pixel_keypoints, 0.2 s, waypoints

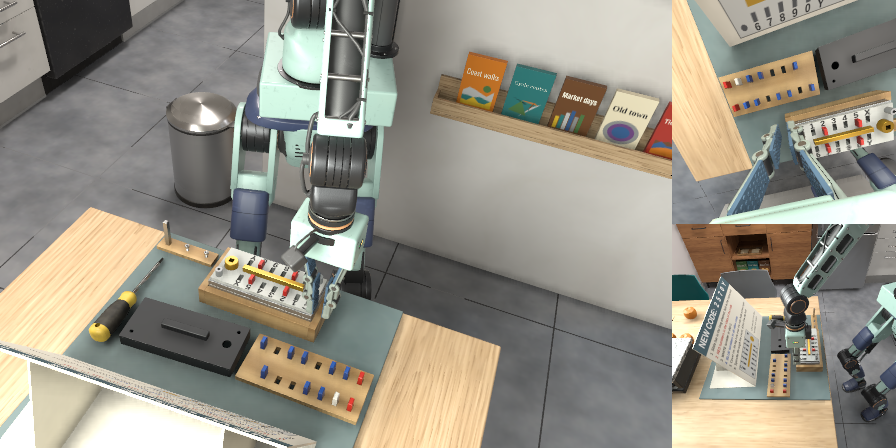R -24 123 971, -9 72 69, -94 -30 19, 13. Base. Camera 864, 9 -73 -68

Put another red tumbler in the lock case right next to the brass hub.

R517577471520661473499650473
